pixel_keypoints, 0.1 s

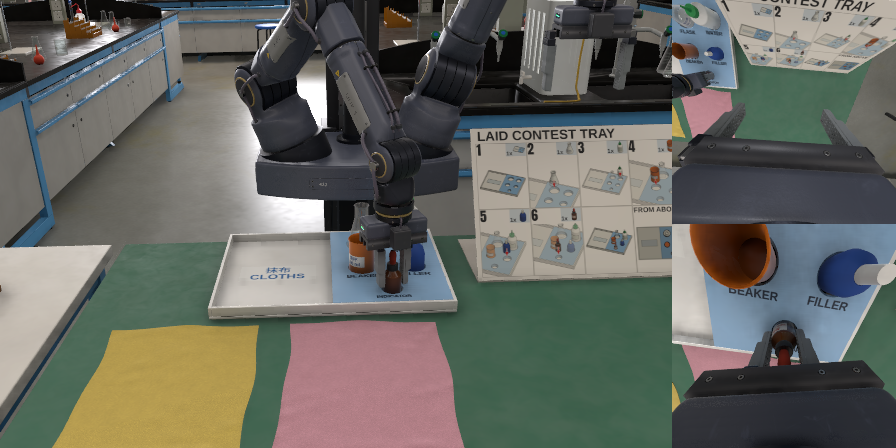R 102 98 1142, 2 91 41, 96 -13 25, 33. L 411 -235 1043, 2 91 41, 100 -2 1, 110. Base. Camera 1404, -2 -91 -41

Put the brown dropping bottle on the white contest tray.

R556488501536584498573574502 L755174500783286500706289500 B500500500
